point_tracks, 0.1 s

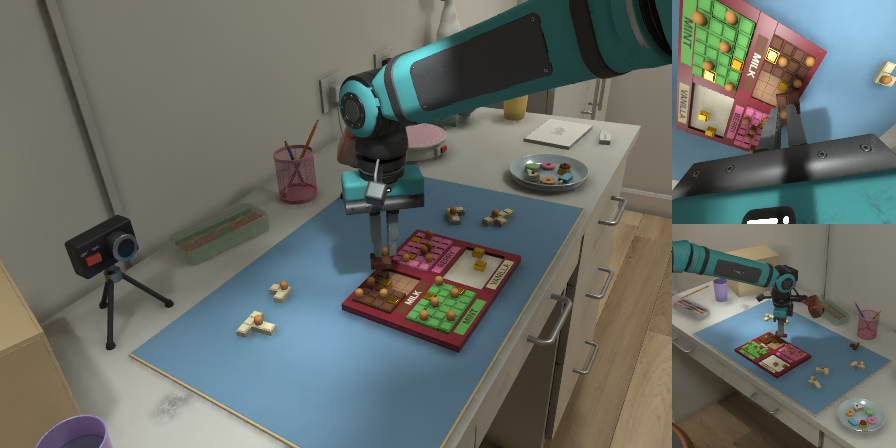R 73 34 838, 8 86 50, -99 11 -3, 10. Camera 527, -9 -86 -50
0: (380.6, 173.2, 0.778)
1: (393.6, 244.7, 0.838)
2: (373.8, 246.8, 0.838)

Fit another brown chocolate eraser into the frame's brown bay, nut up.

0: (397.7, 179.4, 0.760)
1: (406.9, 253.6, 0.817)
2: (393.6, 252.1, 0.824)
